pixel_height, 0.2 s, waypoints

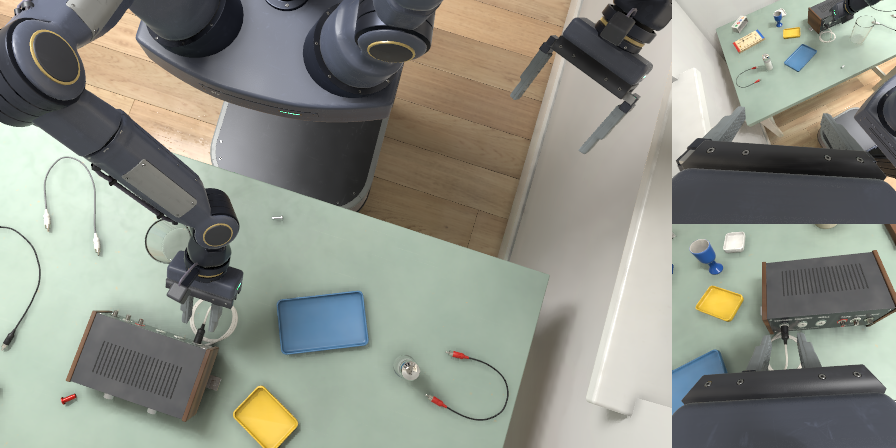R -223 996 -14, -21 72 -66, -95 0 31, 36. L 305 767 264, -42 68 -60, -68 20 71, 110. Base. Camera 1082, 1 99 15, 100 -1 0

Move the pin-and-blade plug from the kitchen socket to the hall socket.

R199318087500500500500 L552116315500500500500 B500500500
